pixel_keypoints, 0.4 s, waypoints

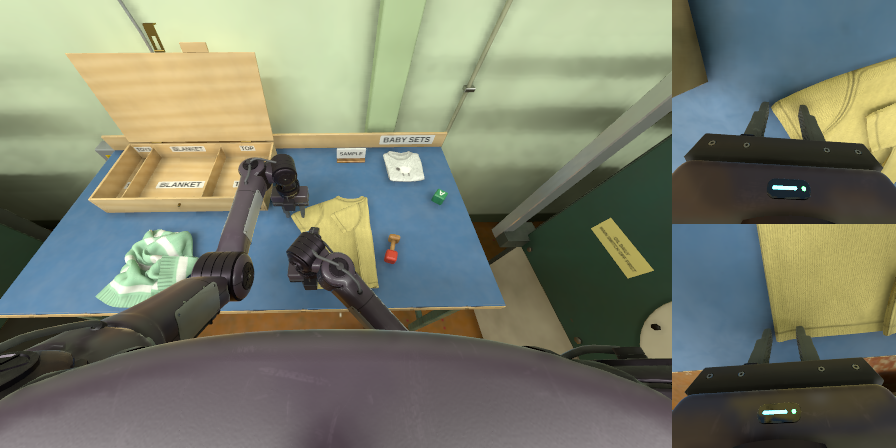R -63 171 654, 0 54 84, 100 -1 0, 34. L -143 -36 787, 0 54 84, 100 -1 0, 42. Base. Head 0 57. Camera 664, 0 -54 -84

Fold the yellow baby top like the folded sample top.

R474565508 L455453514 B500500500
